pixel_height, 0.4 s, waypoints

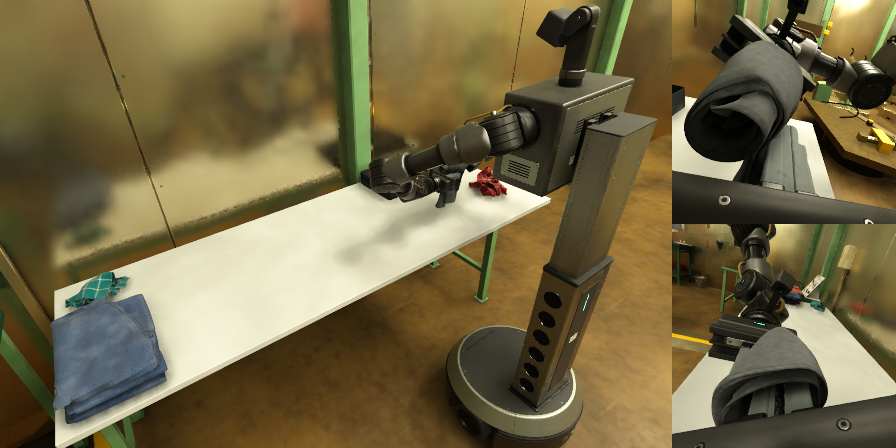R 432 720 1533, -86 5 -52, -48 -46 75, 4. L 455 757 1510, 85 5 53, 53 0 -85, 0. Base. Camera 964, -4 54 84, 100 7 0

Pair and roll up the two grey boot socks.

R450165244500500500497 L450175196500500500500 B500500500
